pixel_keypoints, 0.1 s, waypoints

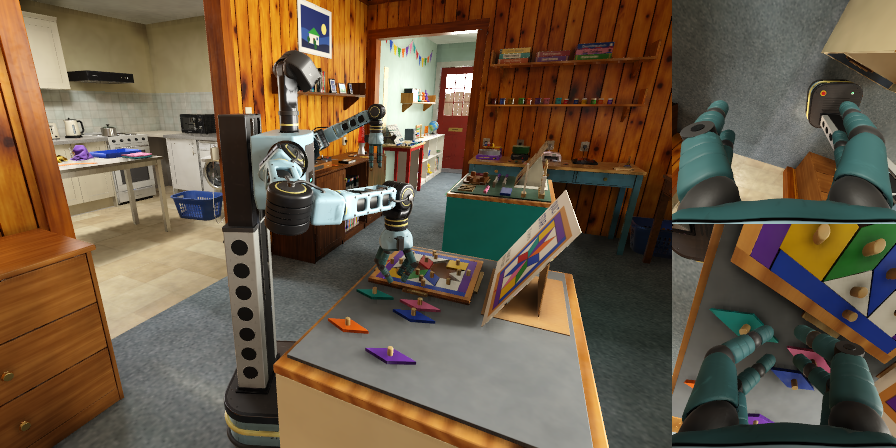R 160 136 969, 3 95 32, 100 -6 8, 20, tips 19 -18 131, 19 18 131, -19 18 131, -19 -18 131. L 177 -277 1630, 0 95 31, -6 31 -95, 112, tips 19 66 131, 19 -66 131, -19 -66 131, -19 66 131. Base. Camera 504, 0 -95 -31

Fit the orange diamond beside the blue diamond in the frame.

R536530405529599409543597408t500501500i500500500m500500500r500500500 L539367500538411500537404500 B500500500
